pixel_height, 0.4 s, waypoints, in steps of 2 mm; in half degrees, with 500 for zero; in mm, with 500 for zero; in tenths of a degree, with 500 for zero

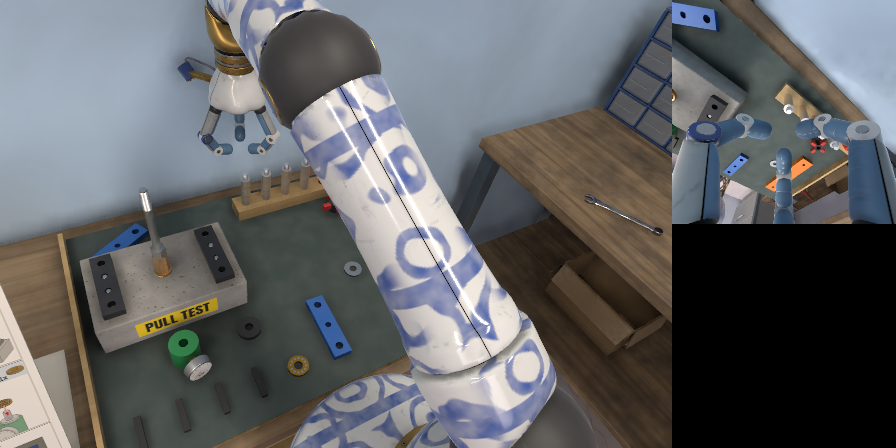R -105 502 631, 1 100 -2, 79 0 62, 30, tips 0 -23 133, 20 11 133, -20 12 132. Base. Camera 1453, 8 73 68, 99 -11 0

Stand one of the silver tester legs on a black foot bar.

R245190423502500501499t500500500i500500500m501501500
